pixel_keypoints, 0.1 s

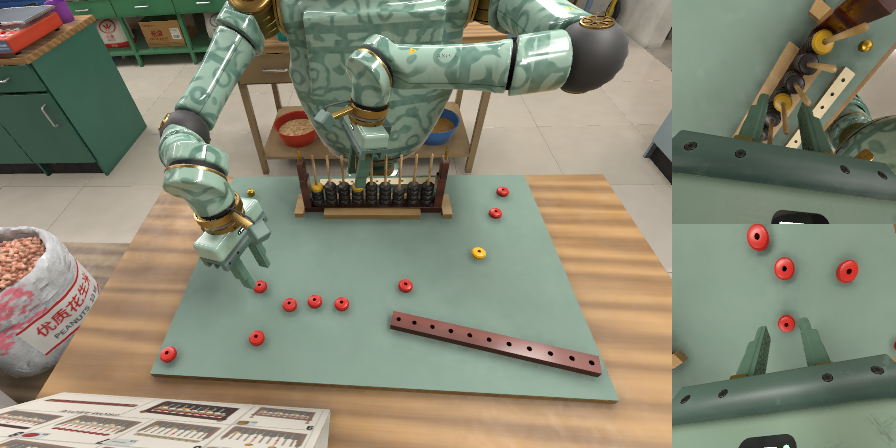R -138 81 619, 22 71 67, -41 69 -60, 36. L 41 -97 714, -10 71 70, -27 -69 67, 36. Base. Camera 563, -8 -68 -73

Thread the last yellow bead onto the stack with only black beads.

R389494500 L529305445 B500500500
